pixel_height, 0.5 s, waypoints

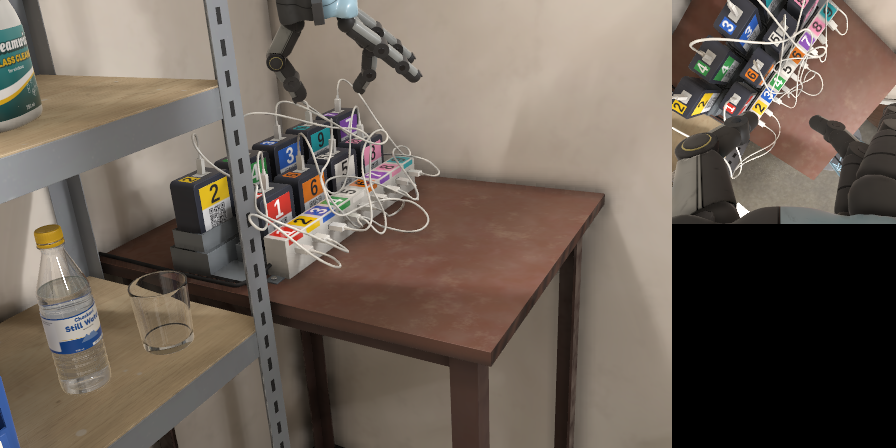R -29 206 1073, 4 96 27, 100 -5 3, 70, tips 0 -47 174, 30 125 157, 0 45 177, -30 125 157. Base. Camera 484, -3 37 93, 100 9 0

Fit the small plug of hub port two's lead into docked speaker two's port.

R379088264518436503501t500499500i500500500m500500500r500500500 B500500500
